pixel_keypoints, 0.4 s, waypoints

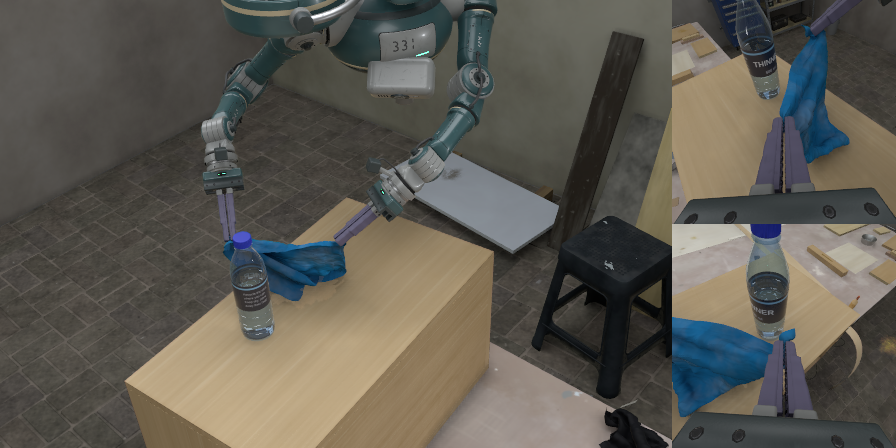R -219 24 1696, 14 96 -23, -99 13 -5, 2. L 10 28 1682, -75 64 17, -29 -55 78, 2. Camera 1549, -8 -80 -59

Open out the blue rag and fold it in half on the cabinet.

R386425496400507496386510495 L548455495501506497506518494
